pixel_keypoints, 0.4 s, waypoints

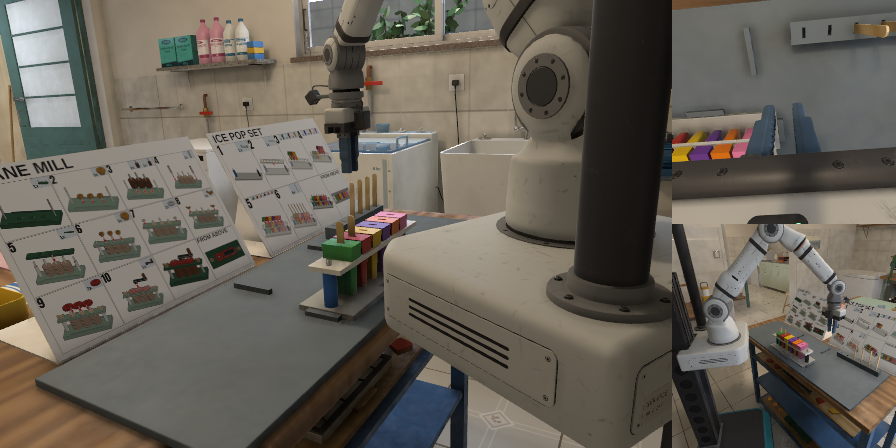R 29 -121 1061, 6 96 26, 51 -25 82, 17. Base. Camera 1171, -5 -96 -26

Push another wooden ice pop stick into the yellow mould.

R512346623509426623517422620 B500500500
